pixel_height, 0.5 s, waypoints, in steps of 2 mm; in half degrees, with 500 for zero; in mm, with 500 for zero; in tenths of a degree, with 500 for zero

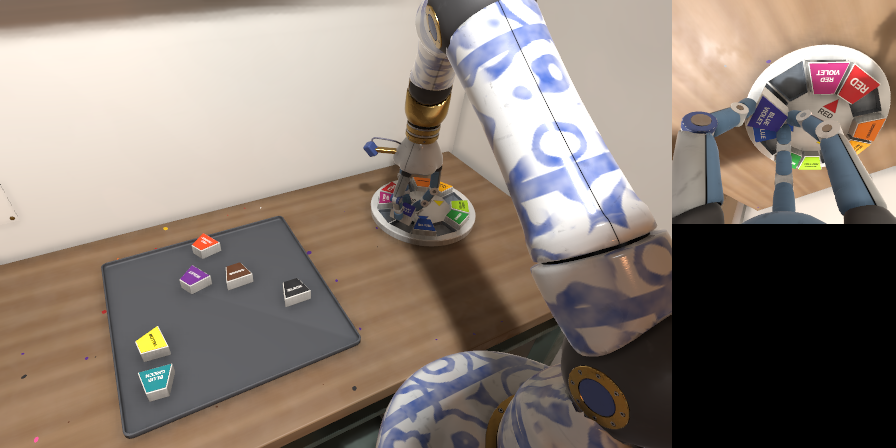R 164 527 723, 0 100 1, 62 0 79, 28, tips 0 -43 147, 10 6 149, -10 6 149. Base. Camera 1385, 2 63 78, 100 -3 0

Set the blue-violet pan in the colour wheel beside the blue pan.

R409208422500499497485t500512498i496492497m503493497 B500500500
